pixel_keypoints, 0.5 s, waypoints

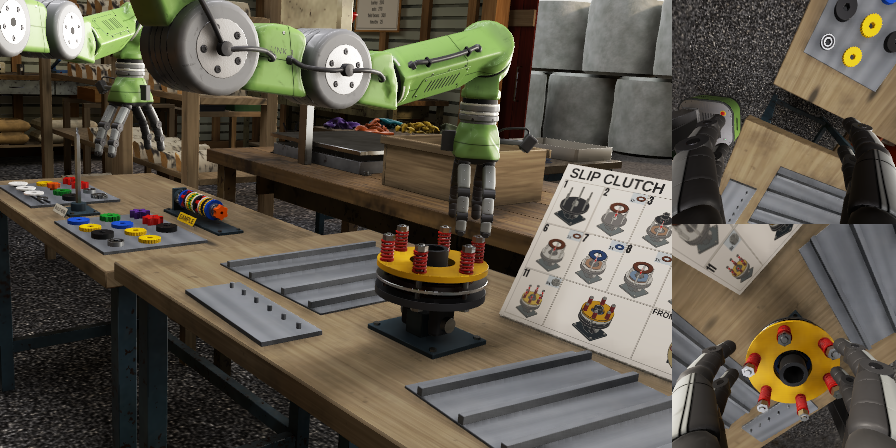R 208 -10 1164, -6 97 22, -7 21 -97, 110, tips 19 -62 148, 18 64 148, -18 64 148, -18 -65 148. L -438 -164 1588, -5 97 22, 46 -18 87, 126, tips 19 74 147, 18 -74 147, -18 -74 146, -18 74 147. Base. Camera 1250, 6 -97 -22

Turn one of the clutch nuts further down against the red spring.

R638376500627477502635504498t500500498i500498498m500498499r500502498 Lt500499501i500501500m500500500r500501499 B500500500
